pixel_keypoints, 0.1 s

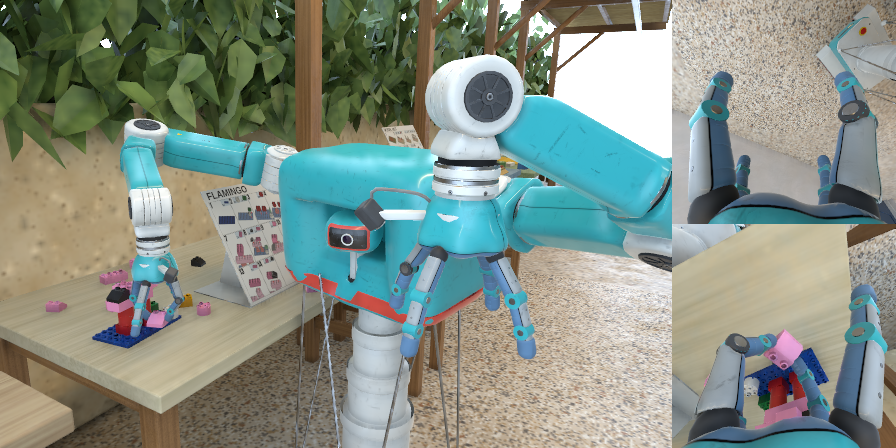R -345 176 975, -2 97 23, -99 -5 12, 27, tips 0 -20 123, 85 0 117, 0 20 123, -87 0 116. L 117 95 496, -1 97 24, -70 -18 69, 126, tips 0 73 123, 73 0 123, 0 -73 123, -73 0 123. Base. Camera 482, 1 -97 -24

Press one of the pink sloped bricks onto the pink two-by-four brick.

R315519498328608503311609493t500511495i494500503m500484493r506500503 L626464501 B500500500
